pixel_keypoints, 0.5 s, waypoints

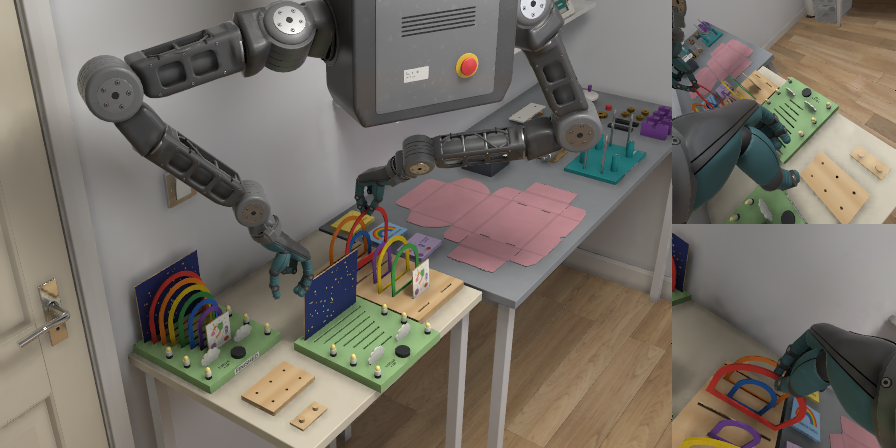R 79 -36 2136, -9 81 57, -78 -42 46, 0, tips 15 42 124, 24 54 125, 6 54 125, -10 42 57. L -99 139 1805, -12 94 31, -81 9 -58, 40, tips 15 -19 124, 24 -74 125, 6 -74 125, -10 -40 66. Base. Camera 1244, -3 -86 -50

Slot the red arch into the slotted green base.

R538357474535424475529419475t502521491i498490496m499489494r500500500 L458517500t500500500i500500500m500499500r500500500 B500500500
